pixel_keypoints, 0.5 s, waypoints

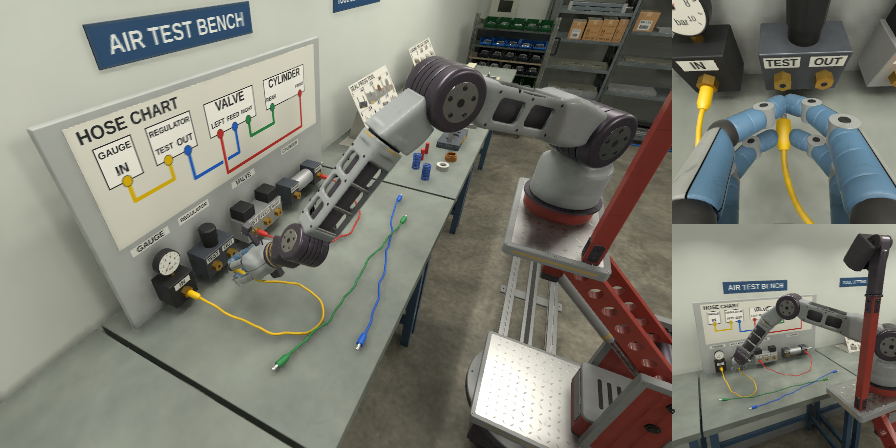R -240 104 883, -70 24 67, 48 -53 70, 0, tips 18 -3 146, 18 6 148, -18 11 146, -18 -13 146. Camera 1556, 0 -80 -60

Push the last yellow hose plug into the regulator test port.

R426552513395569511401562511t500528481i500459468m500462475r500539475
